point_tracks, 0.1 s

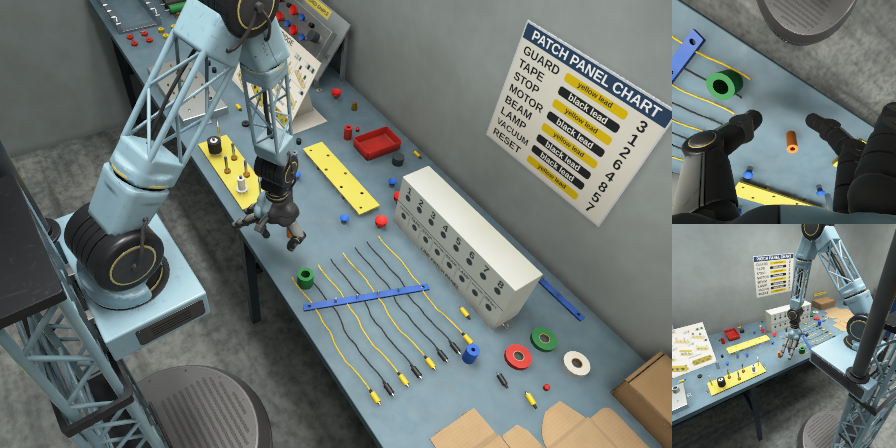R -162 40 1433, -7 65 76, -87 -41 27, 59, tips 0 -42 176, 30 124 157, 0 41 178, -30 124 157. Base. Camera 1228, 6 -65 -76
0: (276.7, 208.8, 1.342)
1: (289.5, 243.2, 1.422)
2: (265.7, 231.5, 1.444)
3: (0.000, -0.042, 0.176)
4: (0.030, 0.124, 0.157)
5: (0.000, 0.041, 0.178)
6: (-0.030, 0.124, 0.157)
base: (0.000, 0.000, 0.000)

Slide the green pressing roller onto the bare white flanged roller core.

0: (291.7, 221.8, 1.323)
1: (304.7, 255.4, 1.404)
2: (279.3, 244.3, 1.424)
4: (0.030, 0.124, 0.158)
5: (0.000, 0.040, 0.178)
